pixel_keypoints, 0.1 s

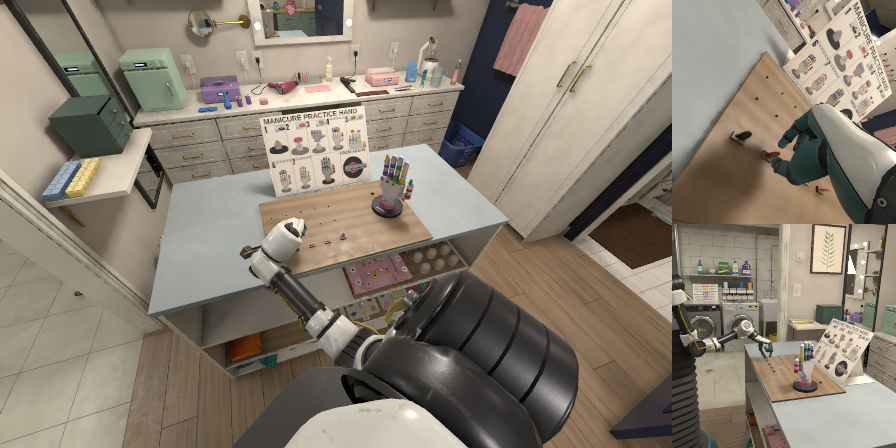R -131 62 807, 17 51 84, -25 -80 54, 5, tips 15 32 124, 16 62 125, 6 43 74, -10 40 66, -21 39 60. Base. Head -48 46. Camera 677, 1 -69 -73

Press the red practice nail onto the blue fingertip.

R445499500459530503458524497t500504500i500495500m500500500r500500500l500500500 E501500
